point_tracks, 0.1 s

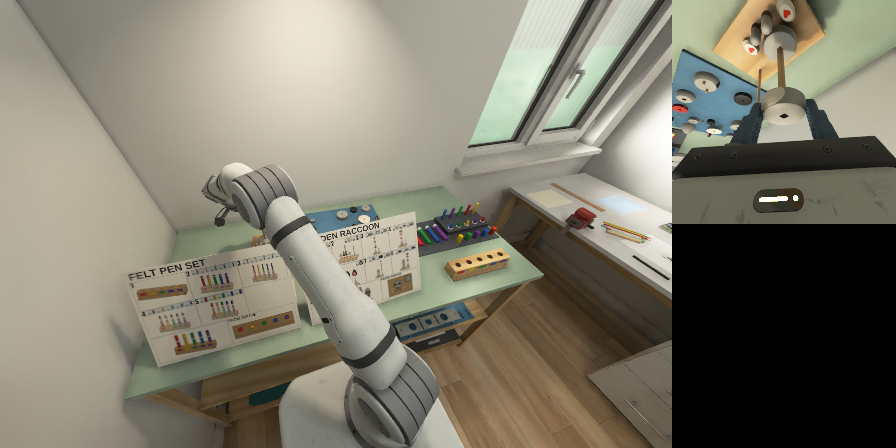R -310 -28 892, 24 35 90, -87 -34 36, 53. Base. Camera 755, 0 -73 -68
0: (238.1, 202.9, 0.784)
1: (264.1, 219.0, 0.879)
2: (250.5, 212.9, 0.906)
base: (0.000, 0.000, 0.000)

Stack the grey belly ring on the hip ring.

0: (238.6, 204.9, 0.787)
1: (263.8, 219.6, 0.885)
2: (252.0, 214.3, 0.908)
